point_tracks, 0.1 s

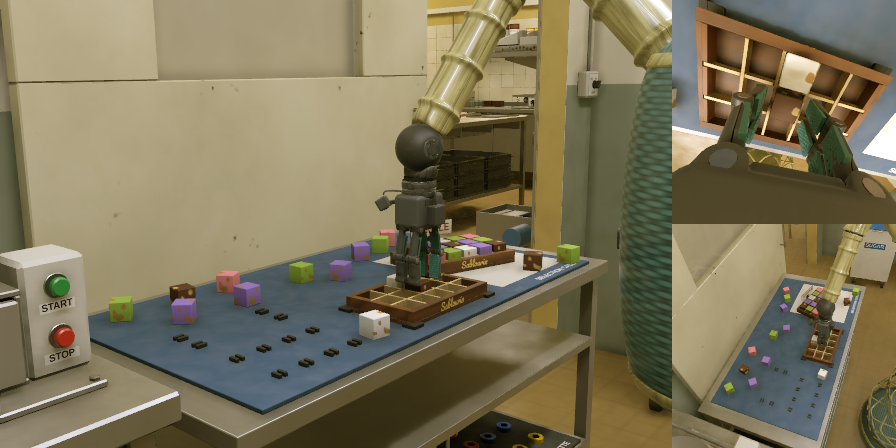R 154 88 1372, 2 98 19, 67 -15 72, 52. Camera 427, -2 -98 -19
0: (417.9, 207.0, 1.349)
1: (405.9, 274.2, 1.346)
2: (428.7, 266.5, 1.398)

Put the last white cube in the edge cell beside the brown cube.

0: (411.6, 199.5, 1.318)
1: (399.0, 268.2, 1.315)
2: (423.1, 260.7, 1.367)
